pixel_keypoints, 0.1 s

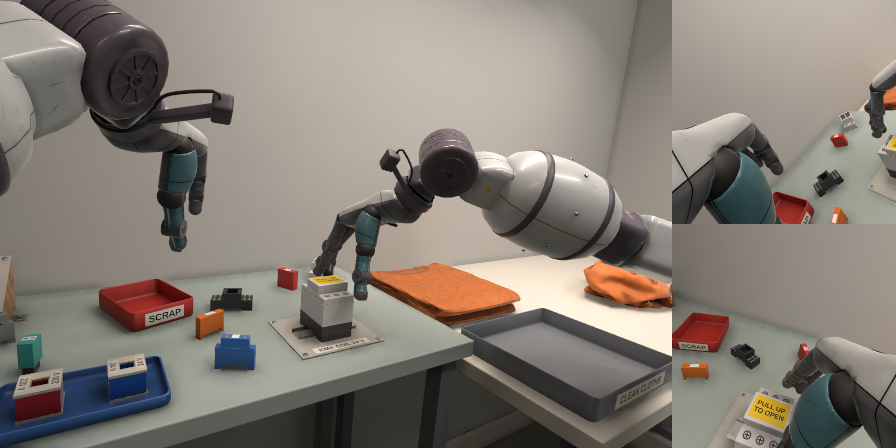R 9 88 666, -36 93 -1, -51 -19 84, 104, tips 21 -5 154, 29 118 157, 6 121 154. L -202 -7 534, -10 86 51, 6 51 -86, 44, tips 22 -14 153, 21 -102 154, 8 -54 93. Base. Camera 301, 6 -98 -18

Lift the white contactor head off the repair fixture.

R520499501514616505479581499t500500499i500505498m500495500 L342361499345507503357474496t500499500i500500500m501500500 B500500500
